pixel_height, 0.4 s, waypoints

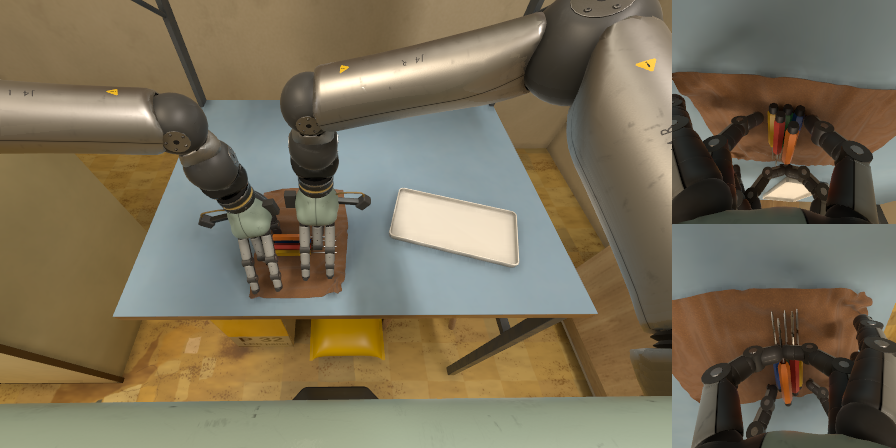R -34 539 338, -1 100 -9, 0 -9 -100, 0, tips 0 -10 128, 23 82 143, 0 4 130, -23 88 141. L -128 547 330, 24 97 0, -1 0 100, 46, tips 0 33 145, 23 -103 129, 0 -31 147, -23 -103 129. Base. Camera 571, 0 82 57, 100 0 0

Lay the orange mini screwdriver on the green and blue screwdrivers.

R319238031t500502498i500500500m500497498r500500500 L274243023500500500501t500501500i500501501m500501500r500500500 B500500500
